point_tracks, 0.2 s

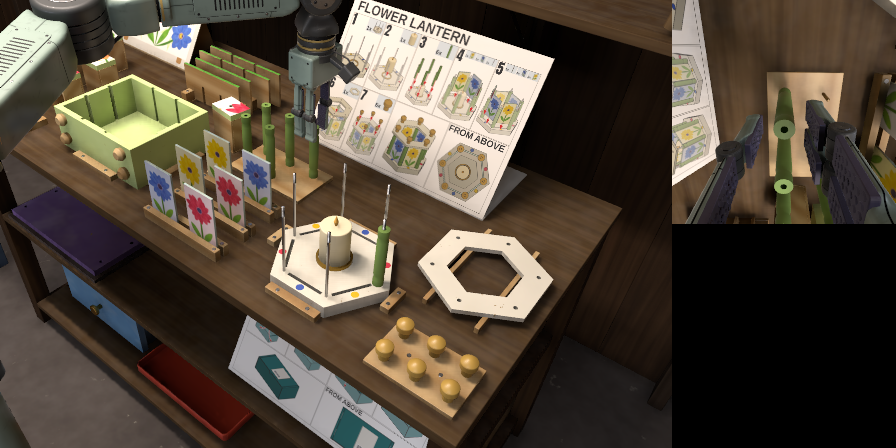R -39 -182 1115, -4 76 65, -61 49 -62, 36. Camera 701, 4 -77 -64
0: (314.8, 61.7, 1.038)
1: (323.1, 117.2, 1.133)
2: (303.4, 129.3, 1.098)

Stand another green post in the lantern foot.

0: (314.7, 74.3, 1.052)
1: (322.9, 128.1, 1.147)
2: (303.5, 140.4, 1.112)
